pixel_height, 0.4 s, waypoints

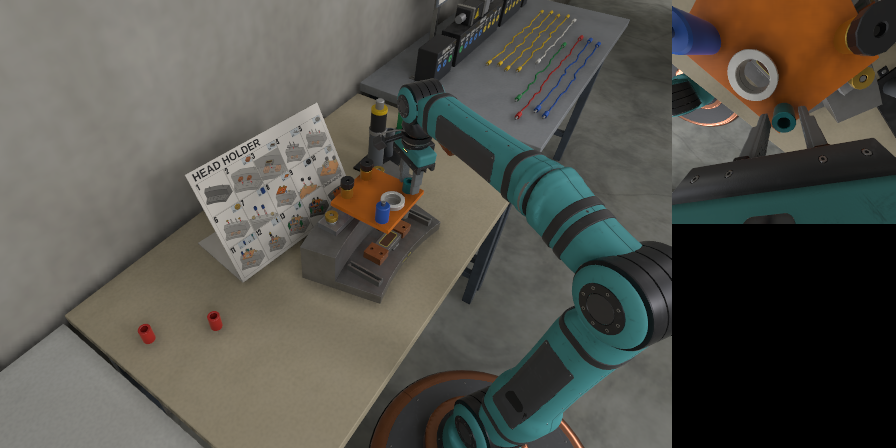R 182 749 864, 0 100 0, -41 0 91, 40. Base. Camera 949, 0 72 70, 100 -1 0

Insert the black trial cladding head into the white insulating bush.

R405135292500500500500 B500500500
